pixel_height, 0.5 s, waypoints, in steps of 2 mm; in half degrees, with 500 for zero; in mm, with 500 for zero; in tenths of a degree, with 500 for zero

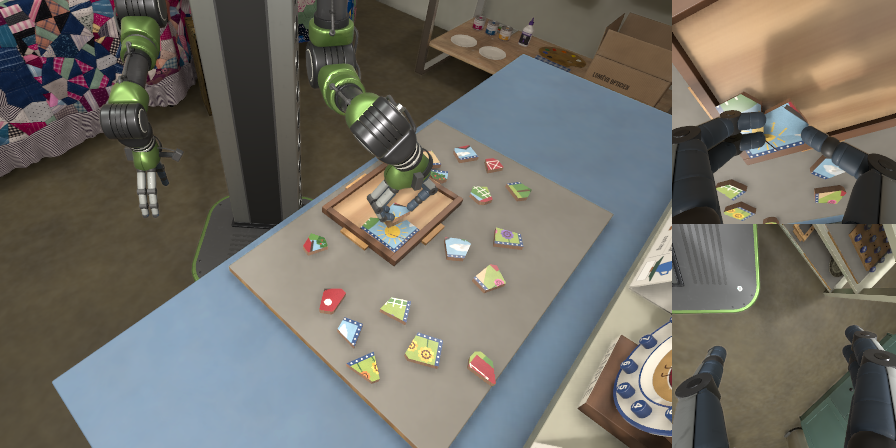R -413 781 749, 3 97 -24, 8 -24 -97, 126, tips 0 -75 146, 12 74 147, -12 74 147. L 159 636 581, 1 100 -3, 93 0 36, 34, tips 0 26 129, 12 -25 131, -12 -25 131. Base. Camera 1496, 4 76 65, 100 -5 0

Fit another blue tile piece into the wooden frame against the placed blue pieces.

R157194357i500500500m500500500 L395213428503506501485t500489495i500509496m500509496 B500500500
